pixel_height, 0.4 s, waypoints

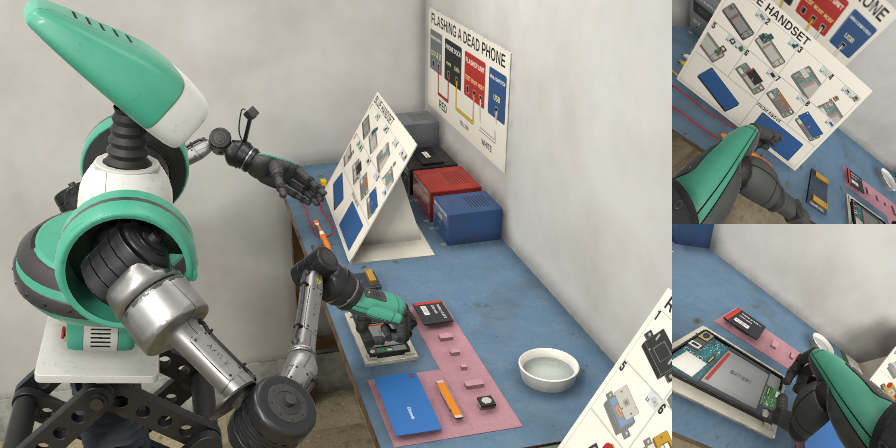R 66 812 1254, 13 99 5, 98 -14 15, 5, tips 18 33 107, 18 62 108, 7 44 74, -10 40 65, -21 39 59. L -101 700 1700, 52 42 -74, -69 -30 -66, 96, tips 15 12 123, 21 -106 124, 4 -106 125, -13 -107 122, -28 -104 102. Base. Camera 842, -2 42 91, 100 4 0

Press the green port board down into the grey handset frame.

R389338041499499500500t500500500i500500500m500500501r500500501l499501499 L301193142t500500500m500500500 B500500499
